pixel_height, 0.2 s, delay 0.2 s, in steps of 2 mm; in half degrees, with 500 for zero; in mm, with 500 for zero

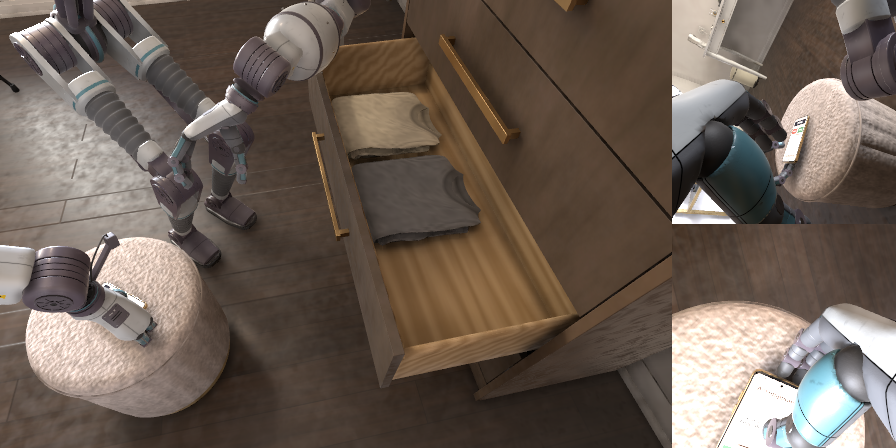R -463 792 312, -48 81 33, 67 59 -45, 51, tips 21 22 153, 30 94 154, 6 94 155. L -266 615 554, -3 88 -47, 99 10 12, 90, tips 21 -3 153, 30 -113 155, 6 -113 155. Camera 1231, -1 82 57, 100 1 0

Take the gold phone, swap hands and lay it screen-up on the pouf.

R126314248503500505499t500500500i500500500m500500499 L214176308500500500501t500500500m500499500
